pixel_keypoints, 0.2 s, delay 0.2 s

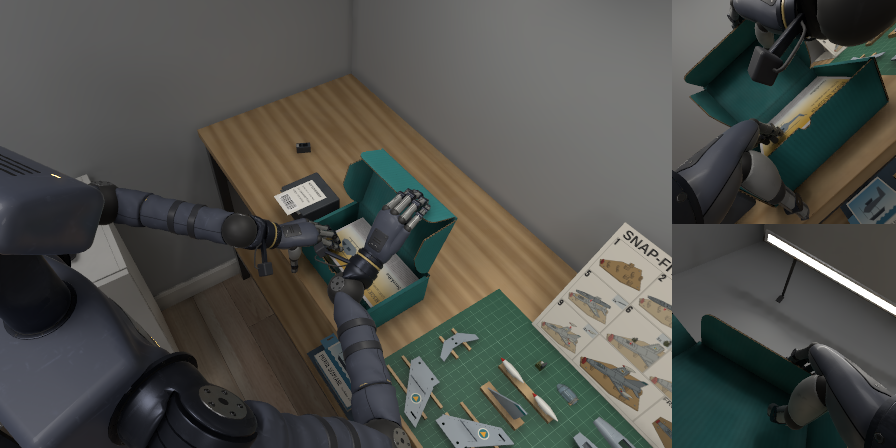R 156 -34 1047, 69 -41 59, 12 -74 -66, 50, tips 15 14 124, 21 80 125, 4 80 126, -13 80 122, -27 80 109. L -46 80 1182, 29 53 80, -89 45 3, 96, tips 15 13 123, 21 -106 124, 4 -101 126, -13 -107 122, -28 -103 103. Base. Camera 1837, -1 -64 -76

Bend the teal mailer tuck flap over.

R517523477546524490558487505t500500500i500498501m500500500r500500500l499502500 L463511503458566501501534503t500500500i500500500m499501500r500500500l500499500 B500500500
